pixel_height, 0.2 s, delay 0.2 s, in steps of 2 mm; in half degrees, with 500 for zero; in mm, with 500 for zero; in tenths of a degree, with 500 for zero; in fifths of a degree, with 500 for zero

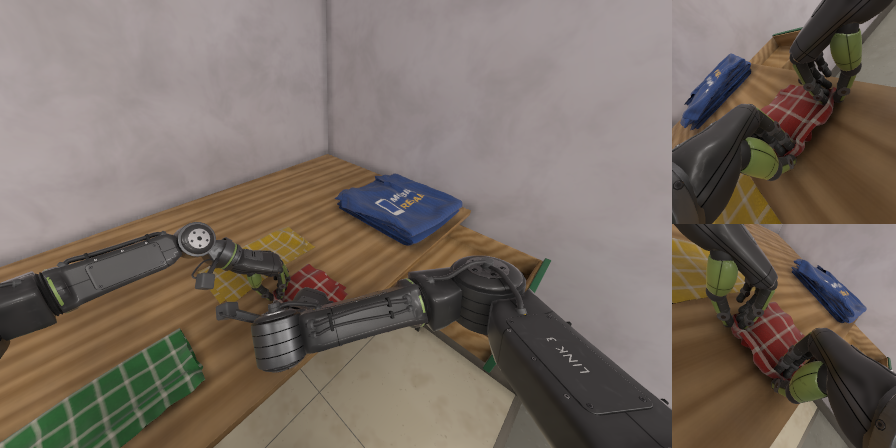R -64 497 321, -4 98 17, 31 -15 94, 6, tips 15 34 125, 21 55 126, 4 56 126, -13 54 122, -28 55 109. L -143 498 399, 15 99 -3, -94 14 -33, 5, tips 15 -34 125, 21 -54 126, 4 -54 126, -13 -59 121, -28 -56 109. Base. Head 0 36. Camera 1295, 0 59 81, 100 0 0

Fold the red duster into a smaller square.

R305324397499500500494t500511499i500492498m500500499r500494500l500495500 L275295397500500500495t500490500i500507498m500503499r500506500l501507500 B500500500 E500501
